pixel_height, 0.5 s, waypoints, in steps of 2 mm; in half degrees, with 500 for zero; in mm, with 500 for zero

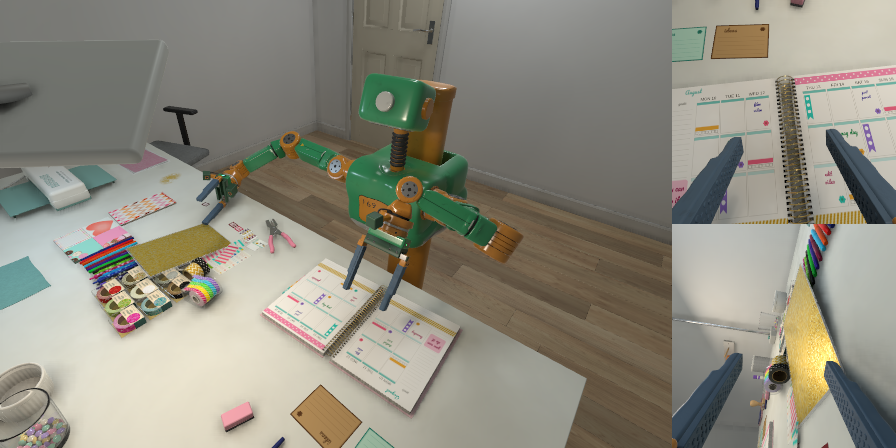R -394 582 898, -27 9 -96, -7 99 11, 79. L 60 543 520, -37 82 -44, -78 -2 62, 80. Camera 1375, 0 58 82, 100 0 0

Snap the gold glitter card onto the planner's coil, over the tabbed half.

R213205399502512499501 L365293416500500500500
